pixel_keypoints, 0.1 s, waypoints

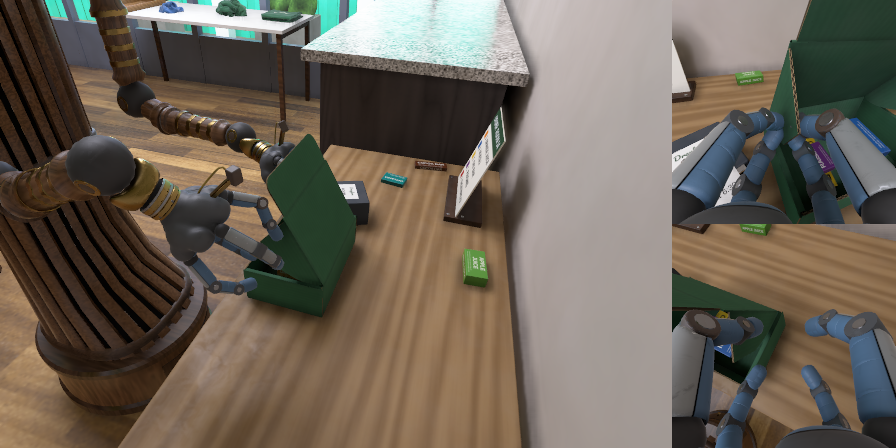R -133 59 695, 66 49 56, -44 87 -24, 75, tips 0 -47 179, 47 0 179, 0 47 179, -47 0 179. L -42 -81 976, 77 55 -34, -26 -22 -94, 5, tips 0 14 179, 13 0 178, 2 -11 178, -12 2 178. Base. Camera 1465, 3 -80 -60

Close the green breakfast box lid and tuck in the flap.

R402452440463481466442548445t500500500i500500500m500500500r500500500 L447415501481450504484453497t502484491i484509490m490514492r512491492 B500500500
